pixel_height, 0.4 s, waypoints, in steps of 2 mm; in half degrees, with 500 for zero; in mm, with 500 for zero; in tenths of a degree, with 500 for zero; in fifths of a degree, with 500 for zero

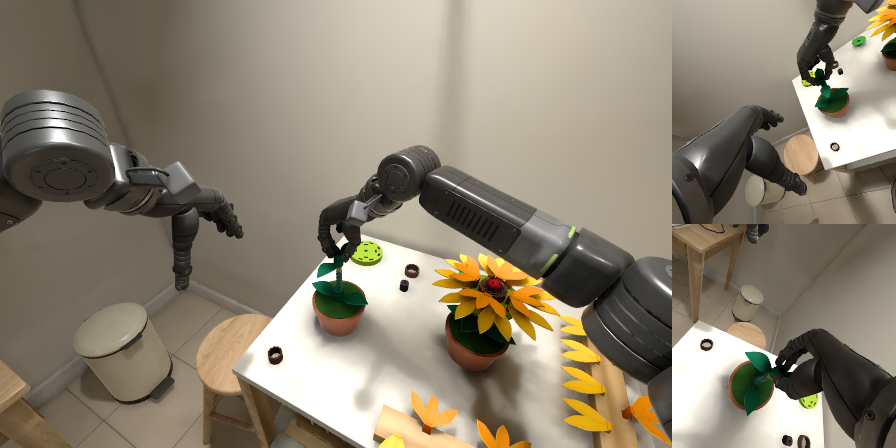R 3 386 461, -4 100 1, -80 -3 60, 12, tips 15 34 124, 24 60 125, 6 61 125, -10 43 56, -22 42 52. L -182 290 347, 1 100 0, -34 0 -94, 96, tips 15 12 123, 21 -106 124, 4 -106 125, -13 -107 122, -28 -104 102. Base. Head 11 32. Camera 1385, 0 57 82, 100 1 0

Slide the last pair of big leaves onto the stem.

R338257493500500500488t501506498i499497499m500498499r500500500l500500500 L210253547 B500500500
